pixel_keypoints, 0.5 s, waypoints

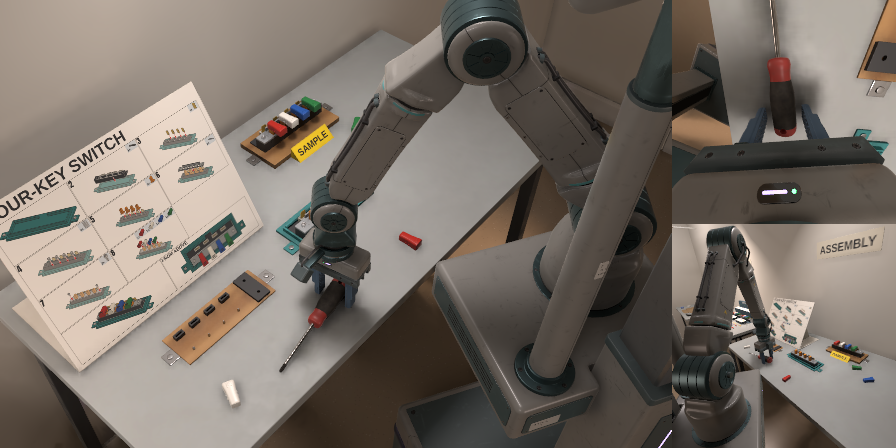R -2 119 1315, 0 67 74, -86 -38 34, 50. Base. Camera 1076, 1 -67 -75

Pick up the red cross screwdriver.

R498535502505607507491597497 B500500500
